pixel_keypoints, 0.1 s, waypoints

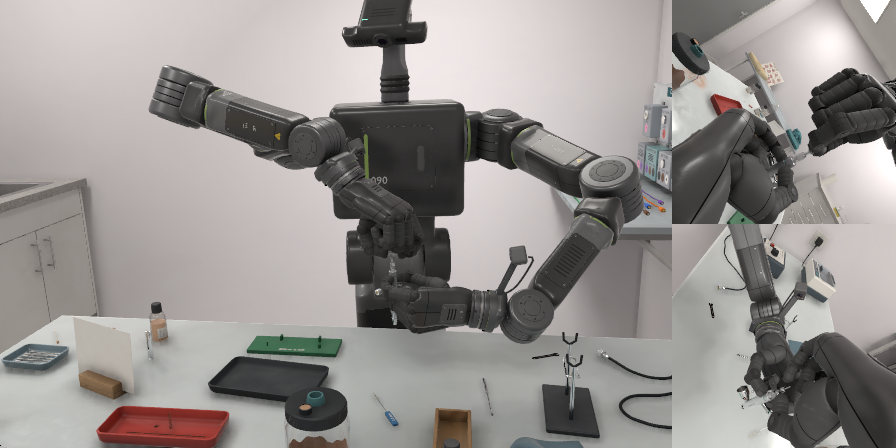R 90 58 971, 10 96 25, 89 3 -46, 7, tips 18 31 107, 18 62 108, 6 44 73, -10 41 65, -22 39 58. L 83 86 989, -71 -34 61, 69 -22 68, 0, tips 18 -36 106, 19 -55 108, 7 -45 62, -11 -43 55, -23 -42 51. Base. Camera 502, -4 -97 -24

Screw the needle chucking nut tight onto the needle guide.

R549443501547553501564554499t500500500i500500500m500500501r500500500l500500500 L610625500t503480488i505521482m500500499r501500500l501500499 B500500501
